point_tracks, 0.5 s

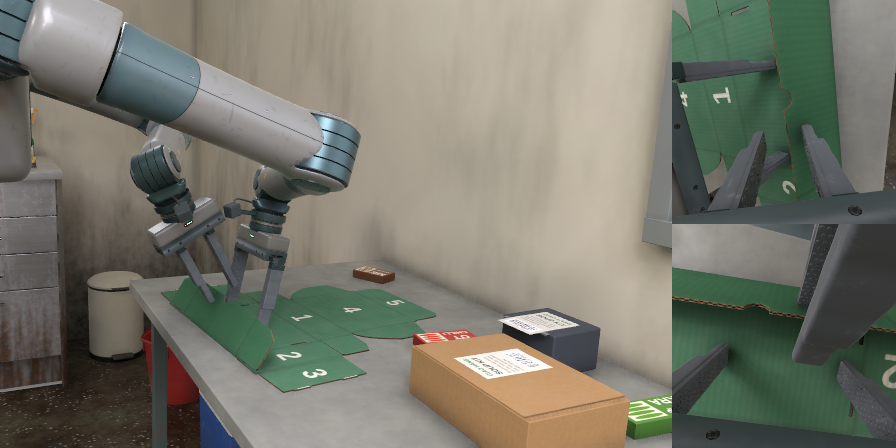R -175 174 1290, -23 97 6, -54 -18 82, 128. L -220 121 1266, 36 83 42, -76 52 -39, 42. Base. Camera 434, 4 -98 -19
0: (258.4, 252.6, 1.283)
1: (261.7, 324.3, 1.229)
2: (228.7, 302.2, 1.350)
10: (190.5, 234.5, 1.215)
11: (205.1, 296.1, 1.254)
12: (232.3, 277.7, 1.278)
base: (0.000, 0.000, 0.000)

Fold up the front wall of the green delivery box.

0: (257.1, 258.9, 1.283)
1: (259.6, 330.8, 1.228)
2: (226.5, 308.1, 1.349)
10: (191.8, 239.0, 1.219)
11: (208.1, 299.6, 1.259)
12: (234.8, 280.5, 1.282)
